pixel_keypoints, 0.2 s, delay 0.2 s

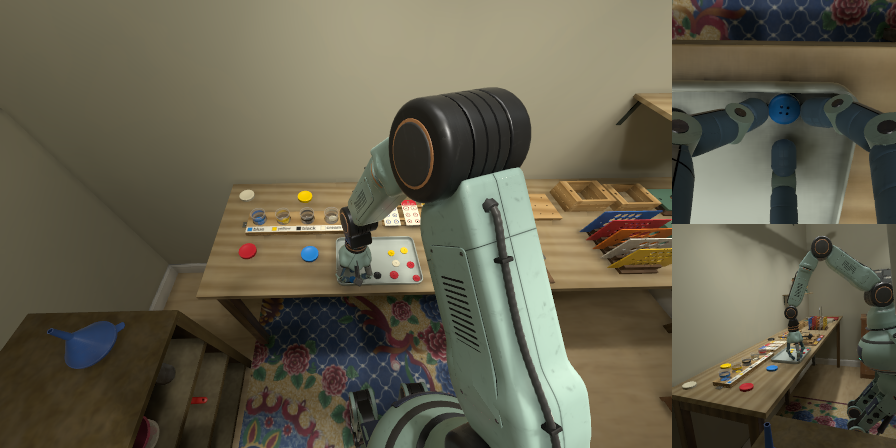R 53 159 776, 0 68 73, -88 -34 32, 26, tips 0 -20 147, 18 11 146, -18 10 147. Base. Camera 734, 0 -62 -79

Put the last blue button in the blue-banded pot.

R518542508520579510511573505t500505500i497498500m505497500
